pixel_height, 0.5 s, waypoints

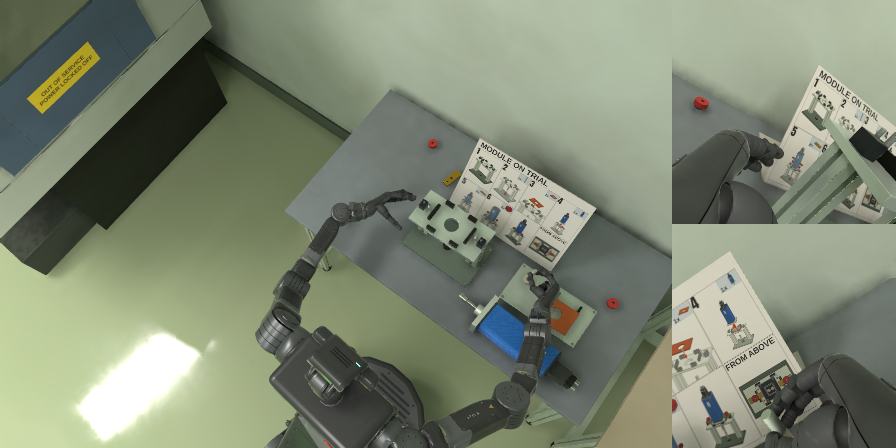R 447 1932 579, -33 38 86, 93 0 36, 9, tips 15 33 124, 24 57 125, 6 57 125, -10 40 63, -21 39 57. L 39 1891 796, 88 25 -41, -44 6 -90, 96, tips 15 12 123, 21 -106 124, 4 -106 125, -13 -107 122, -28 -104 102. Base. Camera 2026, -10 92 37, 99 10 0

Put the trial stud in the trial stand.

R537270133500500500491t501513496i499492497m500493497r500500495l500500496 L405211135m500500500
